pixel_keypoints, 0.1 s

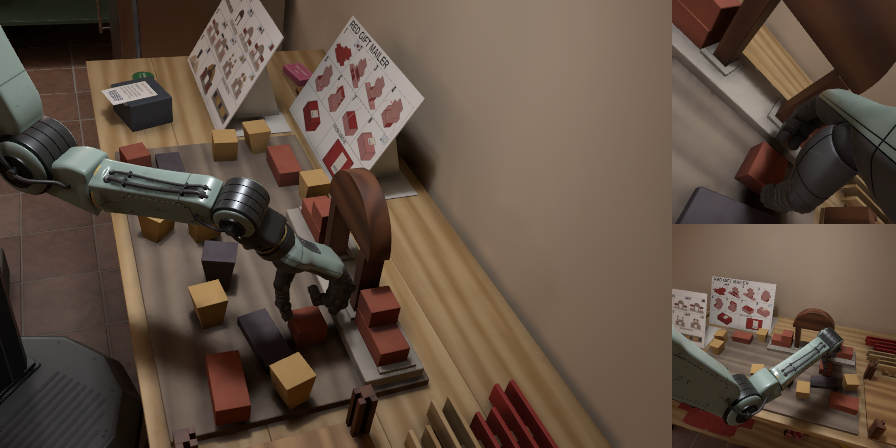R -45 143 1135, -5 86 51, 92 -16 36, 61, tips 20 16 149, 31 96 150, 8 96 150, -13 48 80. Base. Camera 926, 12 -76 -64

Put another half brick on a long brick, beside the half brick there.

R474549513451641512493627512t500500500i500500500m500500500r500500500 B500500500
